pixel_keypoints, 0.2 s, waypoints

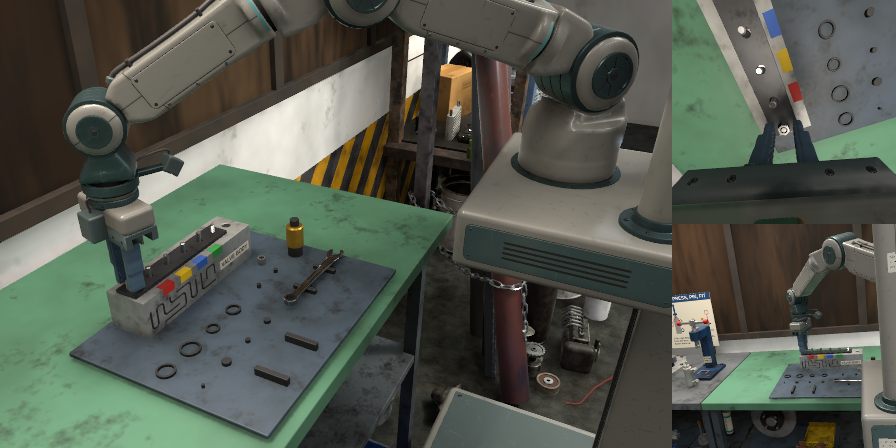R -285 74 830, 1 88 47, 74 31 -59, 22. Base. Camera 556, 0 -88 -47

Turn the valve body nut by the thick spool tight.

R278462499278581481310576519 B500500500
